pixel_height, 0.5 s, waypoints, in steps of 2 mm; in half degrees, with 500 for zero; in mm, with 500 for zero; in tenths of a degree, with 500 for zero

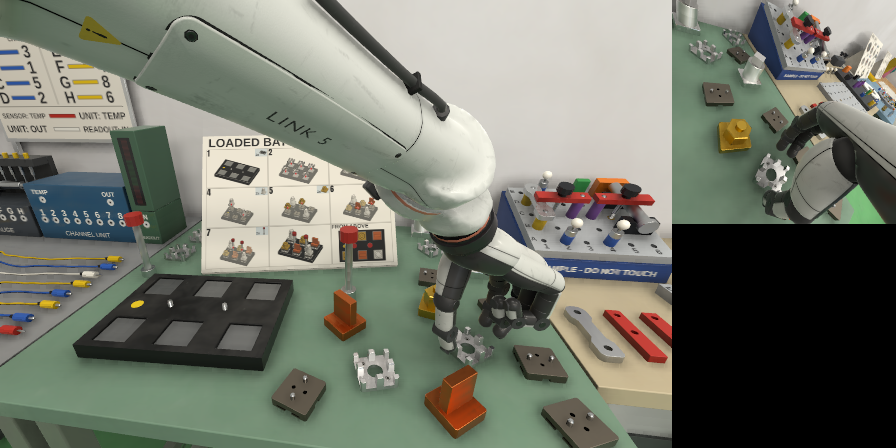R 192 320 354, 0 100 0, 90 0 44, 66, tips 22 23 176, 34 110 178, 9 110 178, -14 57 94, -31 56 85. Base. Camera 1180, 0 40 92, 100 1 0

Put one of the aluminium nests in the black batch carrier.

R469337422500500501500t500500500i500500500m500501500r500500500l501500500
